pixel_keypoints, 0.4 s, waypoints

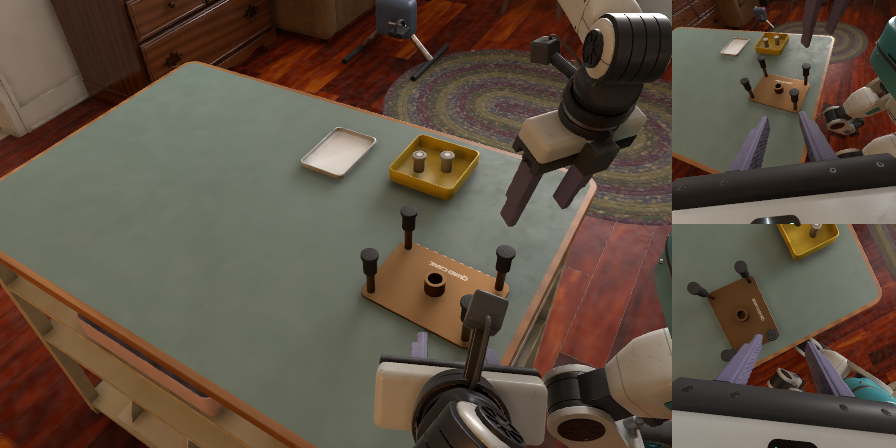R 264 -24 748, -3 54 84, 93 -29 22, 70. L 121 131 599, 16 -6 98, 99 6 -16, 48. Base. Camera 689, -7 -72 -69

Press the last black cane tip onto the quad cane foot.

R734381497670485498728456497 L618743500 B500500500
